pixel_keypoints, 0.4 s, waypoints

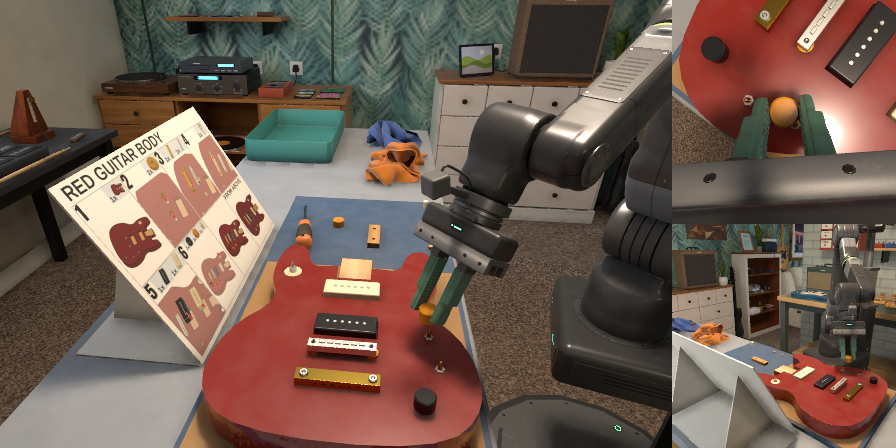R 117 105 553, -39 90 19, -57 -39 72, 24. Camera 471, 0 -88 -47

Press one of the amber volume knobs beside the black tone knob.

R649540460614683469601670438
